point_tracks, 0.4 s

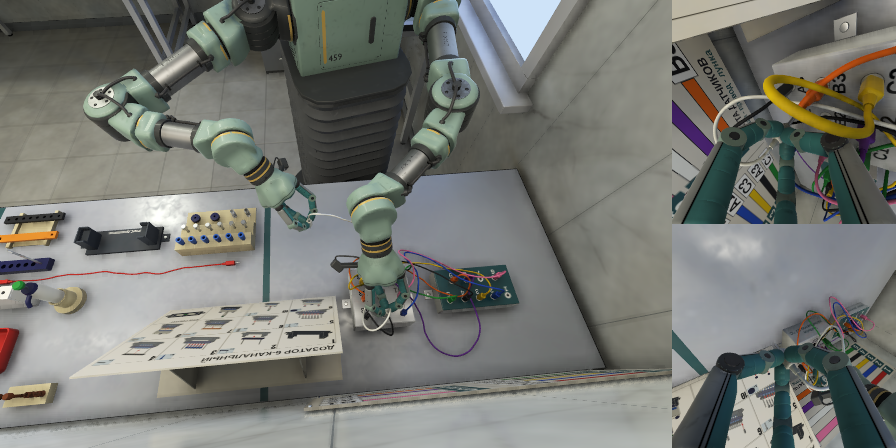R -69 -7 708, 54 62 57, 69 6 -72, 4, tips 0 -8 143, 11 3 143, -11 3 143. L 109 181 648, 19 88 44, -29 -38 88, 2, tips 0 4 141, 11 -2 144, -11 -2 144. Base. Camera 777, 0 -45 -89
0: (272.2, 184.9, 0.640)
1: (302.6, 219.6, 0.717)
2: (309.0, 220.1, 0.699)
3: (0.000, -0.008, 0.143)
4: (0.011, 0.003, 0.143)
5: (-0.011, 0.003, 0.143)
10: (378.3, 261.3, 0.595)
11: (383.1, 303.7, 0.657)
12: (387.4, 309.9, 0.638)
13: (0.000, 0.004, 0.141)
14: (0.011, -0.002, 0.144)
15: (-0.011, -0.002, 0.144)
base: (0.000, 0.000, 0.000)

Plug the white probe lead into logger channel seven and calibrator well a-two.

0: (272.2, 185.0, 0.640)
1: (301.6, 219.6, 0.720)
2: (310.1, 220.3, 0.696)
4: (-0.017, 0.000, 0.124)
5: (0.017, 0.000, 0.124)
10: (378.3, 262.1, 0.599)
11: (382.3, 302.9, 0.665)
12: (388.3, 311.5, 0.639)
13: (0.000, -0.006, 0.134)
14: (-0.014, 0.008, 0.127)
15: (0.014, 0.008, 0.126)
